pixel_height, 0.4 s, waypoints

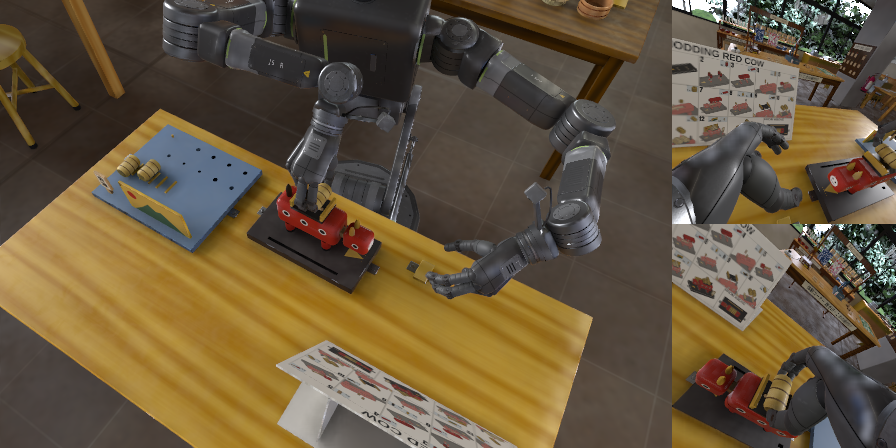R -26 736 553, 0 100 0, -51 0 -86, 45, tips 16 14 124, 24 74 125, 7 74 125, -10 43 56, -22 41 51. L 204 746 409, -69 61 40, 50 -1 87, 58, tips 15 -10 124, 24 -83 125, 6 -83 125, -10 -40 66, -22 -39 60. Base. Camera 900, 1 83 55, 100 -1 0

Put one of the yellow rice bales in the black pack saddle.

R318195163500500500485t501512499i499494499m500494498r500500500l501499501 L442262155t500499500i500500500m500500500r500500499l500501500 B500500500
